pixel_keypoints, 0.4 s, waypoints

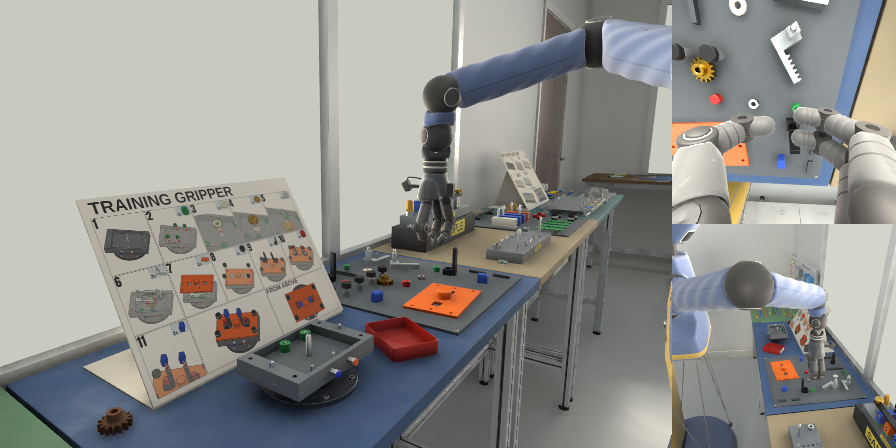R 241 49 1144, 0 98 18, 60 -15 79, 20, tips 0 -22 158, 15 20 160, -15 21 160. Base. Camera 342, -1 -98 -19

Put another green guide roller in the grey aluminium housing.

R598481523592552520599546527t500500500i500499500m500500500
